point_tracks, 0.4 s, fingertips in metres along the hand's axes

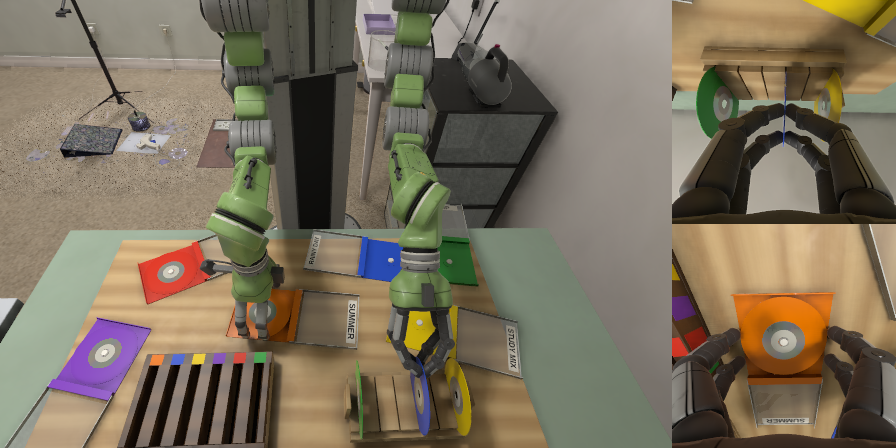R -147 164 690, -4 67 74, 7 -74 67, 97, tips 19 -56 147, 18 57 147, -18 58 147, -18 -57 147. L 131 219 550, 0 100 6, 100 -1 5, 0, tips 18 7 146, 18 -6 146, -18 -7 146, -18 7 146. Base. Camera 662, 4 -67 -75
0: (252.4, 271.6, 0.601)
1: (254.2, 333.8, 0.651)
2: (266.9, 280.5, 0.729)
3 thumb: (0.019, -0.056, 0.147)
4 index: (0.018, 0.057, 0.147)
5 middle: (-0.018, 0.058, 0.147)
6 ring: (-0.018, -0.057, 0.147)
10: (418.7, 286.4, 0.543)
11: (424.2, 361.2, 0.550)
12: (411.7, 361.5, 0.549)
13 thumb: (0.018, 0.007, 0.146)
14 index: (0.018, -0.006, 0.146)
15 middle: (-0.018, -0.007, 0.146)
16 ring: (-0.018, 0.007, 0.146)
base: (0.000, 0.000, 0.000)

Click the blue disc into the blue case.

0: (252.3, 271.6, 0.600)
1: (255.7, 326.9, 0.660)
2: (265.5, 285.9, 0.720)
3 thumb: (0.019, -0.047, 0.147)
4 index: (0.018, 0.038, 0.147)
5 middle: (-0.018, 0.040, 0.147)
6 ring: (-0.018, -0.038, 0.147)
10: (423.6, 272.2, 0.516)
11: (429.4, 350.9, 0.524)
12: (416.3, 351.2, 0.523)
13 thumb: (0.018, 0.004, 0.145)
14 index: (0.018, -0.001, 0.144)
15 middle: (-0.018, 0.000, 0.143)
16 ring: (-0.018, 0.000, 0.143)
